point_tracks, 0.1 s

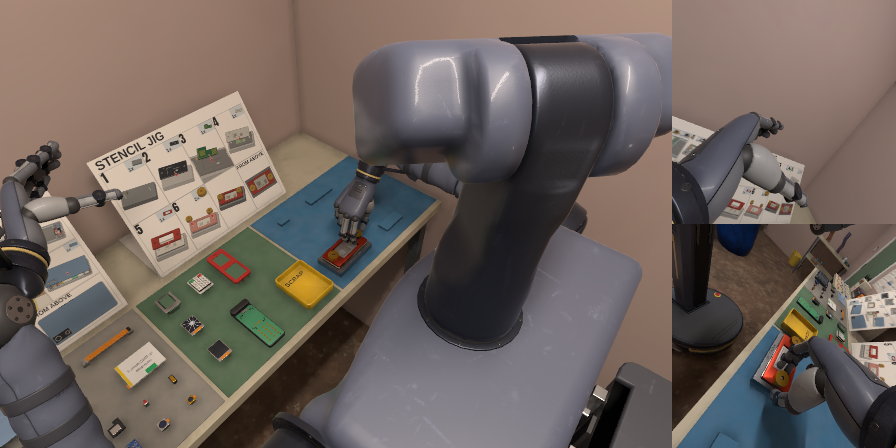R 52 21 1091, -1 71 71, -59 57 -57, 32, tips 15 23 124, 24 71 125, 7 70 125, -10 40 66, -21 39 59. L -355 -71 620, 49 -55 68, 82 55 -15, 96, tips 15 12 123, 21 -106 124, 4 -106 125, -13 -107 122, -28 -104 102. Base. Camera 824, 0 -71 -70
0: (358.2, 194.7, 1.006)
1: (362.0, 225.5, 1.106)
2: (350.0, 237.9, 1.076)
3: (0.015, 0.023, 0.124)
4: (0.024, 0.071, 0.125)
5: (0.007, 0.070, 0.125)
6: (-0.010, 0.040, 0.066)
7: (-0.021, 0.039, 0.059)
10: (-6.9, 218.3, 0.538)
11: (111.3, 194.4, 0.611)
12: (50.0, 150.0, 0.629)
13: (0.015, 0.012, 0.123)
14: (0.021, -0.106, 0.124)
15: (0.004, -0.106, 0.125)
16: (-0.013, -0.107, 0.122)
17: (-0.028, -0.104, 0.102)
base: (0.000, 0.000, 0.000)

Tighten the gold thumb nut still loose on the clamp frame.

0: (357.4, 194.1, 1.006)
1: (357.7, 225.3, 1.105)
2: (353.7, 237.5, 1.075)
3: (0.015, 0.028, 0.124)
4: (0.024, 0.066, 0.125)
5: (0.007, 0.065, 0.125)
6: (-0.010, 0.040, 0.065)
7: (-0.022, 0.039, 0.059)
10: (-7.2, 218.5, 0.538)
11: (111.2, 194.5, 0.611)
12: (49.8, 150.1, 0.628)
